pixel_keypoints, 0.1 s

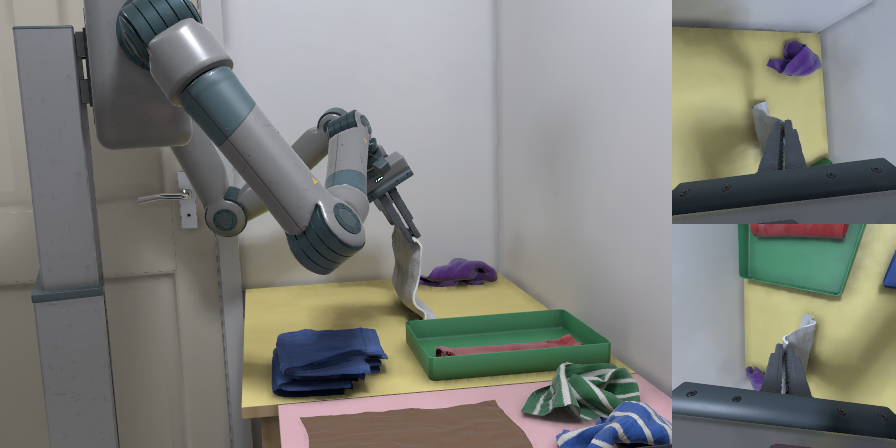R 156 20 1602, 50 77 39, -84 54 1, 6. L 135 -14 1813, 54 82 19, 84 -54 -1, 4. Base. Camera 1267, -5 -98 -17

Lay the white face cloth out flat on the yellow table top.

R536456500571518500557530500 L521436500553494500542505500 B500500500
